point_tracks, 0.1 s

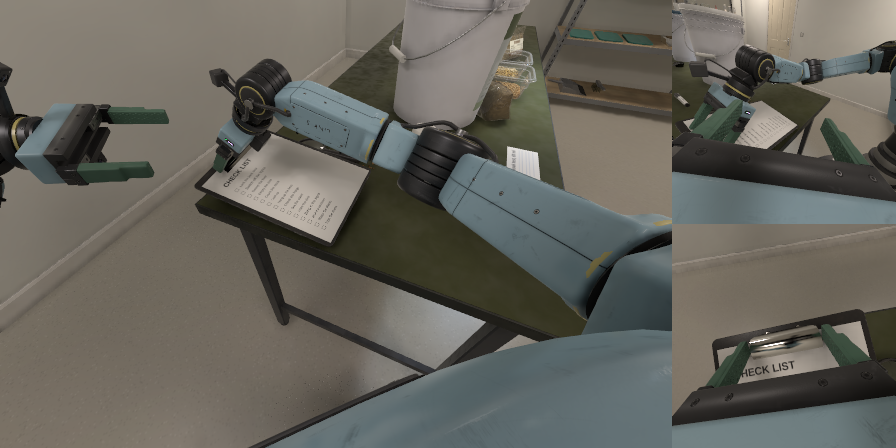R -225 -163 597, -54 25 81, 41 -76 51, 100. L -263 -118 380, 97 -8 21, 19 80 -57, 110. Camera 419, 0 -66 -75
0: (248.6, 119.5, 0.500)
1: (216.4, 167.2, 0.566)
2: (248.9, 133.7, 0.627)
10: (47.9, 141.4, 0.355)
11: (138.8, 171.4, 0.343)
12: (158.0, 113.9, 0.418)

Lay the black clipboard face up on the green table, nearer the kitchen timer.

0: (276.6, 120.0, 0.494)
1: (243.0, 166.2, 0.564)
2: (269.6, 136.4, 0.617)
10: (48.0, 141.5, 0.355)
11: (139.1, 171.5, 0.343)
12: (158.2, 114.0, 0.418)
